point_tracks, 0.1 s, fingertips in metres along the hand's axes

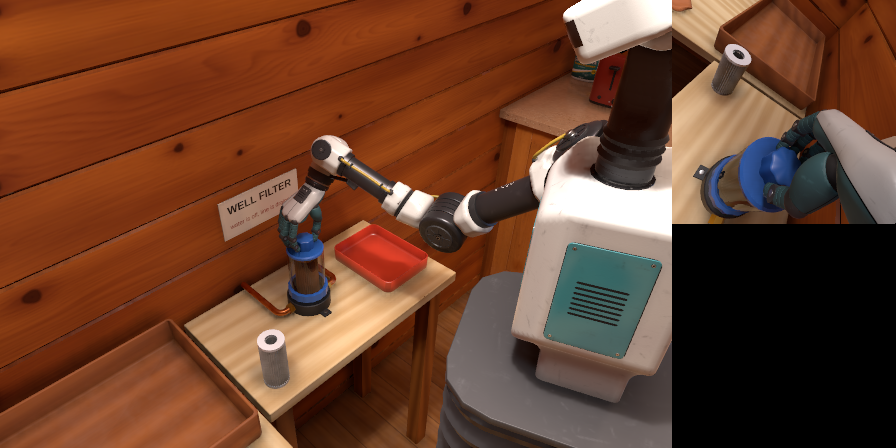R -75 41 1254, 3 81 59, -78 39 -49, 38, tips 17 21 124, 22 73 125, 4 73 126, -12 66 121, -27 68 109. Base. Camera 956, -4 -81 -58
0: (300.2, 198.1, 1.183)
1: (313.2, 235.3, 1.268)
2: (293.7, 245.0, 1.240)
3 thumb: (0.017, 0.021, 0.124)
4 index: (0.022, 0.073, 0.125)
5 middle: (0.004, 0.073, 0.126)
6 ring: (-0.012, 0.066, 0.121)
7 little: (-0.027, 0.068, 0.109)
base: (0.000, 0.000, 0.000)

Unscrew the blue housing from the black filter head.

0: (299.7, 197.0, 1.183)
1: (307.9, 234.4, 1.268)
2: (298.3, 244.1, 1.238)
3 thumb: (0.017, 0.052, 0.114)
4 index: (0.021, 0.054, 0.120)
5 middle: (0.005, 0.062, 0.123)
6 ring: (-0.013, 0.066, 0.121)
